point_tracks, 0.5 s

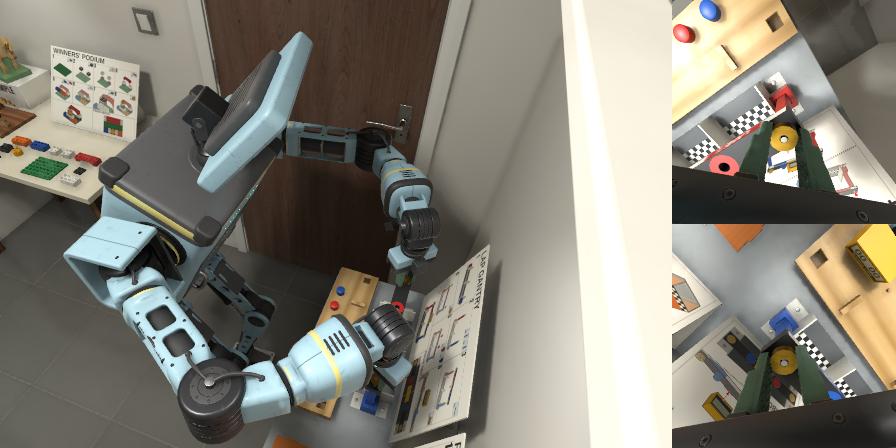R 86 331 894, -4 68 73, -69 -54 47, 25. L 180 142 1079, -4 68 73, 91 -27 30, 25. Base. Camera 1030, 4 -69 -73
0: (382.1, 351.8, 0.806)
1: (383.2, 385.2, 0.883)
2: (367.7, 370.1, 0.904)
10: (412.6, 248.2, 0.992)
11: (411.9, 275.2, 1.086)
12: (396.9, 280.6, 1.072)
base: (0.000, 0.000, 0.000)

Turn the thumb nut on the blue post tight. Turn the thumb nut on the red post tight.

0: (381.9, 351.6, 0.806)
1: (389.2, 378.8, 0.892)
2: (361.2, 376.0, 0.894)
10: (412.3, 247.7, 0.991)
11: (407.6, 269.9, 1.095)
12: (400.8, 285.4, 1.061)
